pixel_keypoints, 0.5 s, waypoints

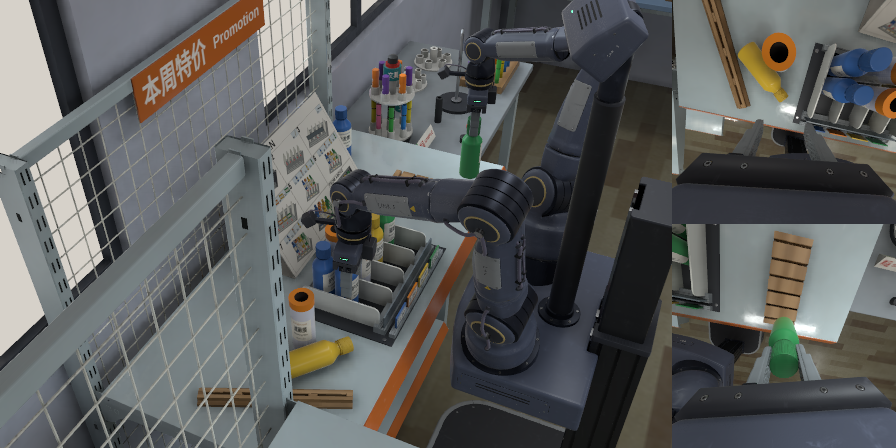R 349 -246 1923, 2 77 64, 17 -63 76, 33. L 31 113 1530, -1 76 65, 30 -61 73, 58. Base. Camera 1278, -2 -77 -64

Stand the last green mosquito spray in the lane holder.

R621324442615392451618387437 L515542498518588498514629496 B500500500
